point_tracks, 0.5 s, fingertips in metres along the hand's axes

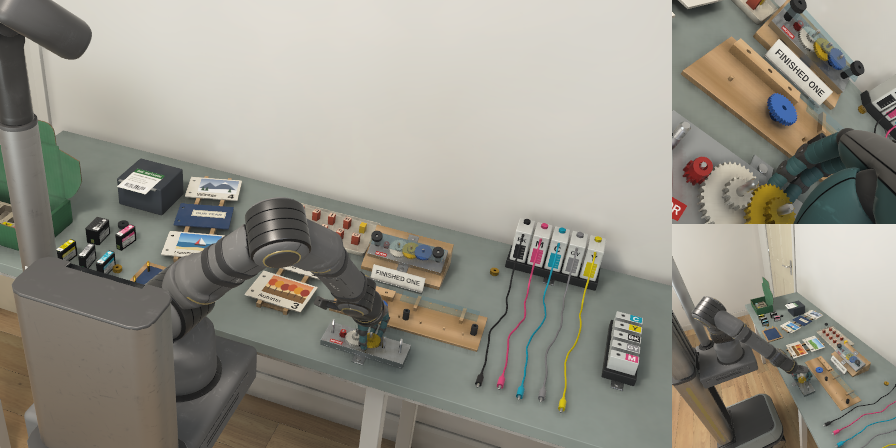R 69 228 1695, -7 82 56, 54 -45 72, 35, tips 13 15 105, 20 62 106, 5 62 106. Base. Camera 1166, 7 -82 -56
0: (375.3, 290.4, 1.628)
1: (362.5, 344.7, 1.676)
2: (376.4, 329.9, 1.715)
3 thumb: (0.013, 0.015, 0.105)
4 index: (0.020, 0.062, 0.106)
5 middle: (0.005, 0.062, 0.106)
base: (0.000, 0.000, 0.000)

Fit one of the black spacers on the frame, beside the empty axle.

0: (376.4, 284.6, 1.620)
1: (363.8, 339.0, 1.669)
2: (377.2, 324.8, 1.706)
3 thumb: (0.012, 0.016, 0.104)
4 index: (0.020, 0.064, 0.105)
5 middle: (0.005, 0.064, 0.105)
